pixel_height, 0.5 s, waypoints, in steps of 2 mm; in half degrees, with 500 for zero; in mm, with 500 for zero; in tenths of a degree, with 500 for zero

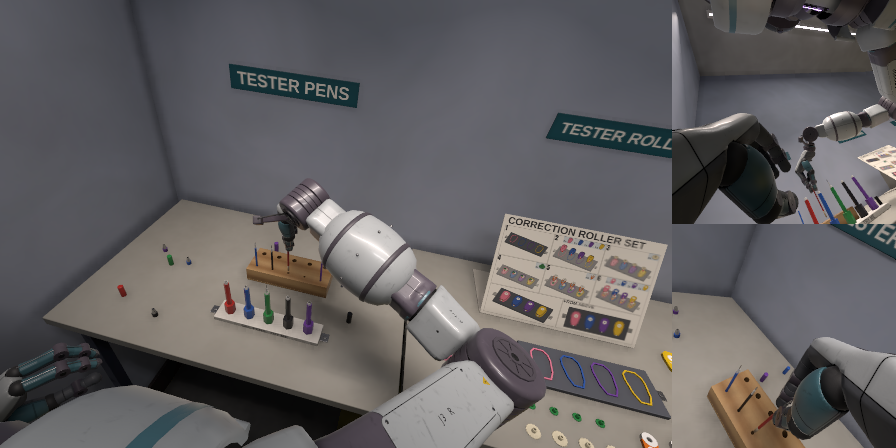R -82 586 688, -2 100 9, -22 -9 97, 0, tips 21 43 154, 25 65 155, 9 54 86. L -418 632 323, 74 26 62, -20 97 -17, 30, tips 22 -33 154, 30 -83 155, 6 -84 154. Base. Camera 1598, 5 60 80, 100 -8 0

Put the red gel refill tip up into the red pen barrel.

R259224551500500500500t501506499i500500500m500500500 L088370483500500500501t500500500i500500500m500500500 B500499500
